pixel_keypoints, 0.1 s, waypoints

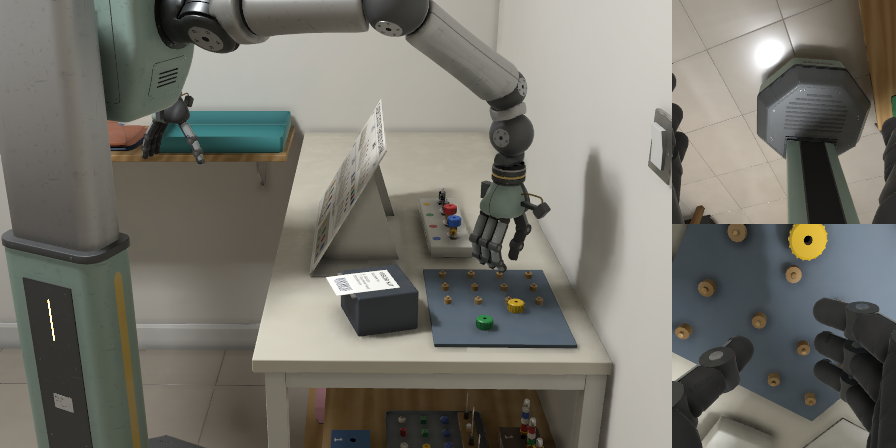R 308 59 1545, 1 93 37, -78 24 -57, 39, tips 0 -29 145, 23 27 146, 0 28 146, -23 27 146. L -402 -174 2090, 1 93 37, 90 16 -41, 126, tips 0 76 145, 23 -74 147, 0 -74 147, -23 -74 147. Base. Camera 721, -1 -93 -37

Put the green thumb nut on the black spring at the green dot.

R658473462654558469654577458t500500500i500499500m500500500r500500500 L335324500363400500315389500 B501500500
